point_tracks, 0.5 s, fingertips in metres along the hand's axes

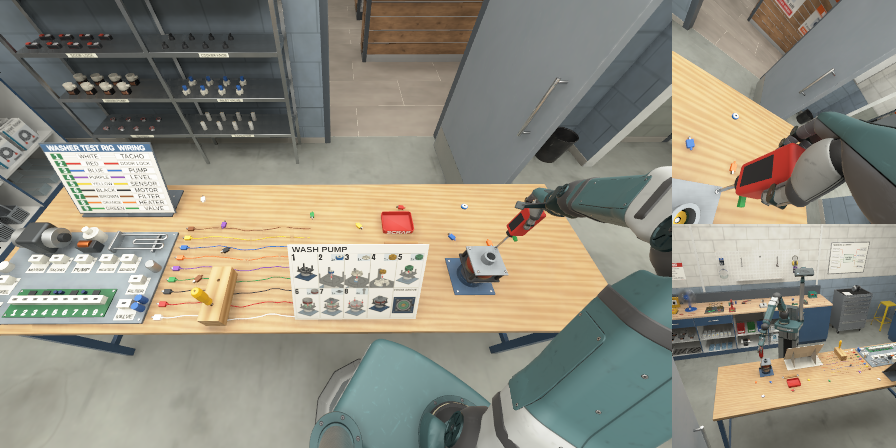R 553 -18 727, 13 59 80, 43 -76 49, 39, tips 12 20 127, 24 70 125, 3 77 126. Base. Head 35 56. Camera 915, 0 -56 -83
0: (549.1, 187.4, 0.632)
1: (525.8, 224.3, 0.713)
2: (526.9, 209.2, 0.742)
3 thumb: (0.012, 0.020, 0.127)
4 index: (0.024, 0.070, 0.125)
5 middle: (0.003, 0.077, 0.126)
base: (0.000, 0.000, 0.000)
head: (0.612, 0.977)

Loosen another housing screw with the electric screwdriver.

0: (546.5, 189.7, 0.639)
1: (523.9, 224.1, 0.724)
2: (524.8, 212.9, 0.746)
3 thumb: (0.015, 0.059, 0.116)
4 index: (0.022, 0.051, 0.119)
5 middle: (0.005, 0.058, 0.120)
head: (0.611, 0.976)
